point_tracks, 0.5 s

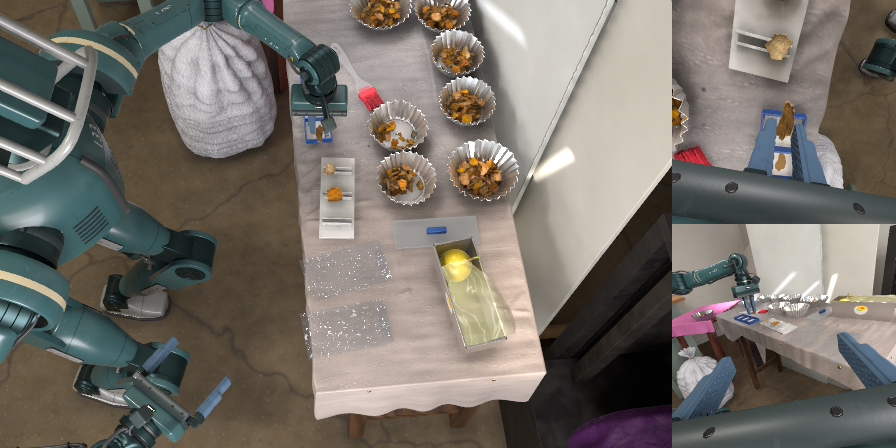R -236 239 1350, 60 -68 42, 80 51 -31, 110. L -35 -204 1668, -2 45 89, -100 -1 -1, 17. Base. Camera 1471, 1 -44 -90
0: (147.1, 418.7, 1.300)
1: (168.4, 342.1, 1.371)
2: (225.3, 385.4, 1.330)
10: (318.4, 92.2, 1.561)
11: (309.7, 126.1, 1.668)
12: (327.3, 126.3, 1.668)
base: (0.000, 0.000, 0.000)

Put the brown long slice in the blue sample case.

0: (147.1, 418.7, 1.300)
1: (168.4, 342.0, 1.371)
2: (225.3, 385.4, 1.330)
10: (313.7, 63.6, 1.621)
11: (306.1, 98.8, 1.728)
12: (322.3, 97.9, 1.729)
